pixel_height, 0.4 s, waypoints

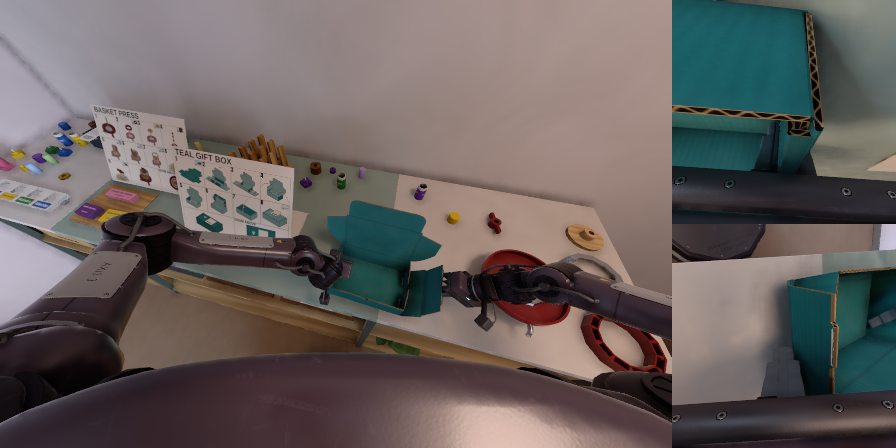R 271 644 216, -59 79 18, -75 -61 24, 0. L 7 676 333, 17 82 54, -95 0 30, 9. Base. Head 0 54. Camera 700, 0 81 58, 100 0 0

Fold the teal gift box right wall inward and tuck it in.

R428291058501500500548 L338261019500500500491 B500500500 E499500
